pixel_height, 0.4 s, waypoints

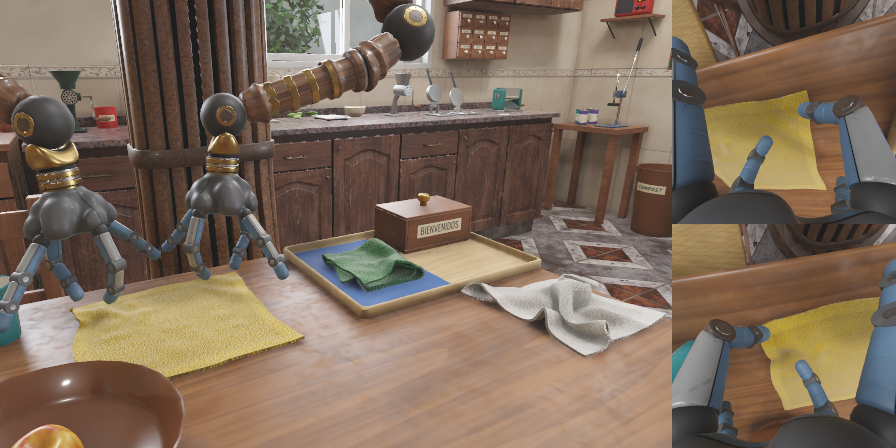R -411 347 711, 13 99 -5, 91 -14 -40, 59, tips 0 -40 179, 145 0 158, 0 39 178, -145 0 158. L -223 349 826, -7 99 -12, 48 14 87, 60, tips 0 40 178, 143 0 161, 0 -39 178, -144 0 159. Base. Camera 389, 0 30 95, 100 0 0

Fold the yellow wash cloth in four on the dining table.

R089270088500500500503t500499501i501500500m500502502r499500500 L248245088504462503502t500500501i503500497m500498500r498500499 B500500500
